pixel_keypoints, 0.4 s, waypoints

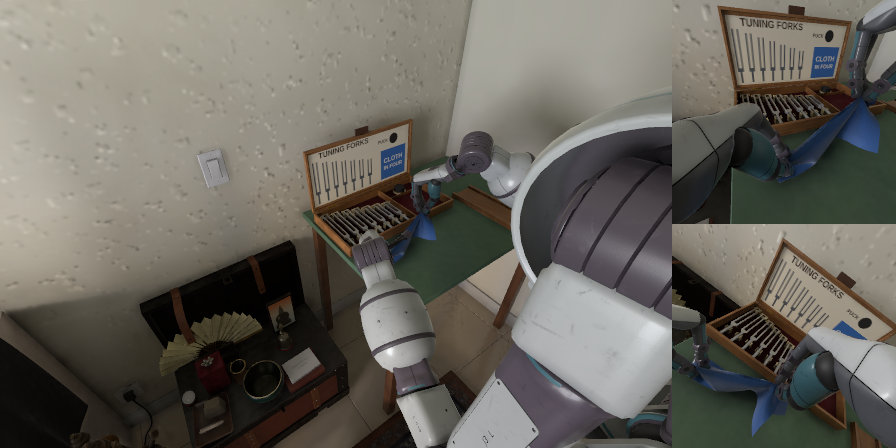R 283 -53 1030, 4 80 60, -64 -44 63, 0, tips 22 50 152, 30 67 154, 6 65 154. L 162 99 1016, 51 45 73, 48 56 -68, 0, tips 21 -47 155, 30 -65 156, 5 -61 155. Base. Camera 748, -5 -79 -61

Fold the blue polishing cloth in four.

R591425500t500505498i500495498m500500500 L533522500t502477493i499509495m501505497 B500500500
